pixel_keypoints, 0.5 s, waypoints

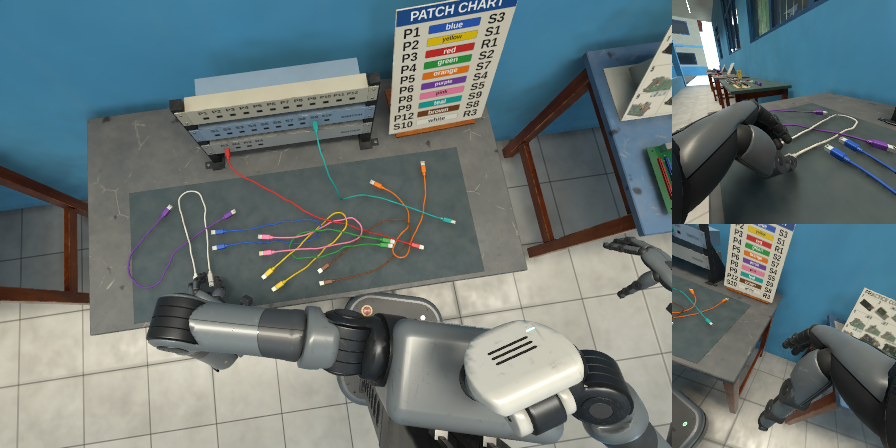R 681 109 968, -30 24 92, -6 -97 23, 96, tips 17 -13 122, 29 106 123, 6 107 125, -18 107 121. L -363 160 1152, -15 -51 85, 95 16 26, 20, tips 17 -29 124, 25 -65 125, 6 -65 124, -13 -40 66. Base. Camera 1196, 0 -21 -98

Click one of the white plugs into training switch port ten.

R831554500t500500500i500500500m500500500r500500500 L370622521384582520367579518t500500500i500500500m500500500r500500501 B500500500
